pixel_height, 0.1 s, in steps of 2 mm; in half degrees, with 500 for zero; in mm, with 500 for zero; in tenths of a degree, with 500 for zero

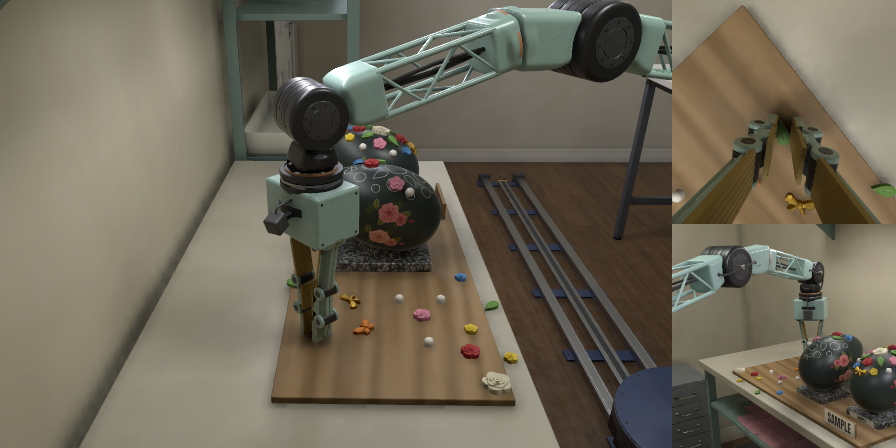R -37 546 788, 0 100 0, -66 0 75, 17. Base. Camera 1446, 0 43 90, 100 1 0

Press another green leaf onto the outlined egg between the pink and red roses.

R315307462501501500494 B500500500
